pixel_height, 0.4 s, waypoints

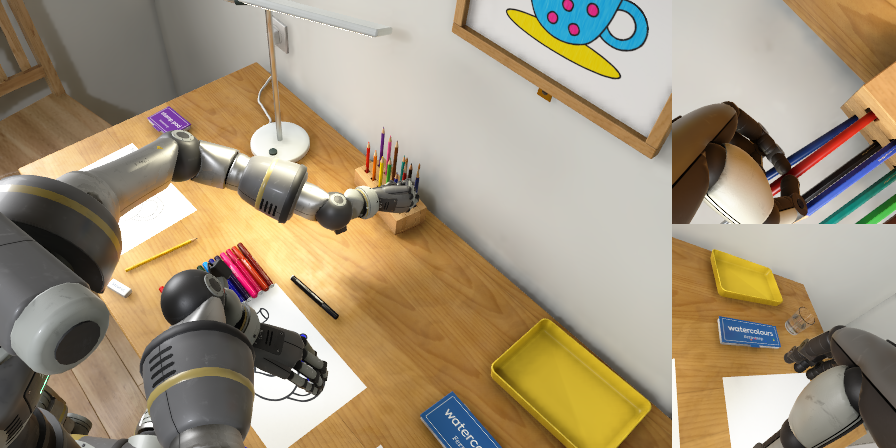R -68 796 391, 0 100 0, 99 0 -12, 81, tips 13 -10 103, 18 89 104, 3 90 105, -11 90 102, -24 88 86. L 150 959 889, 36 21 91, -92 -8 39, 0, tips 16 -29 91, 16 -45 92, 5 -38 53, -9 -36 47, -18 -35 43. Camera 1089, 0 77 63, 100 0 0

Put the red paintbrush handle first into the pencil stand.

R284367293 L404190112500500500500t500496498i501504498m500500500r500500500l500500500
